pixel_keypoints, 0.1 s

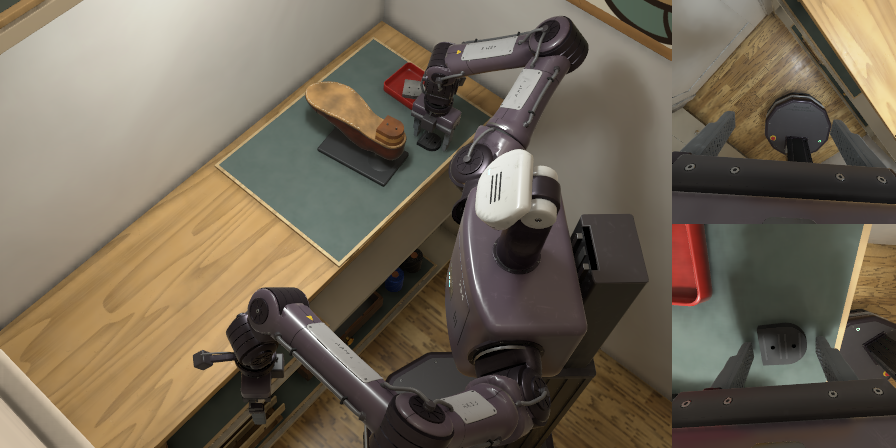R 240 -216 2061, -2 53 85, 83 48 -28, 71. L -134 290 1463, -1 53 85, -2 -85 52, 110. Base. Camera 1669, 1 -52 -85

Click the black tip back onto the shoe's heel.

R599328503585367500602380505 L420702500426689500424793500 B500500500
